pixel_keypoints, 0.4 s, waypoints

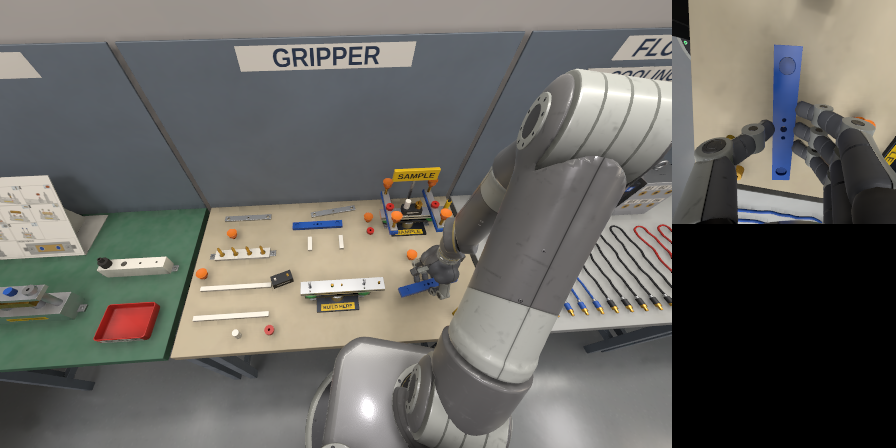R 304 191 870, 0 59 81, -28 -78 57, 24, tips 0 -25 175, 30 22 178, 0 23 178, -30 22 178. Base. Camera 1726, 0 -59 -80

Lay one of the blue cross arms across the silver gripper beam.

R590541410584576427575567414t500523491i500486495m500486495r500486495 B500500500
